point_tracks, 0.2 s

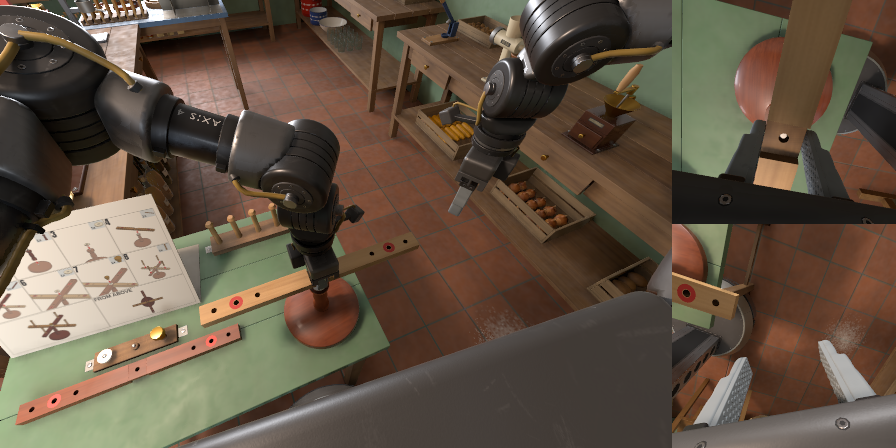R 245 -52 530, 0 60 80, 59 -64 49, 65. L -36 100 550, 0 60 80, 37 74 -56, 36. Base. Camera 703, 0 -60 -80
0: (490.7, 143.8, 0.434)
1: (453.9, 209.5, 0.509)
2: (470.2, 183.0, 0.551)
10: (312.9, 239.6, 0.454)
11: (321.7, 285.0, 0.535)
12: (312.3, 261.5, 0.566)
base: (0.000, 0.000, 0.000)

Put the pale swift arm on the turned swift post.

0: (490.8, 143.8, 0.434)
1: (454.0, 209.6, 0.509)
2: (470.2, 183.1, 0.551)
10: (314.7, 242.5, 0.465)
11: (322.1, 284.2, 0.549)
12: (314.6, 265.6, 0.574)
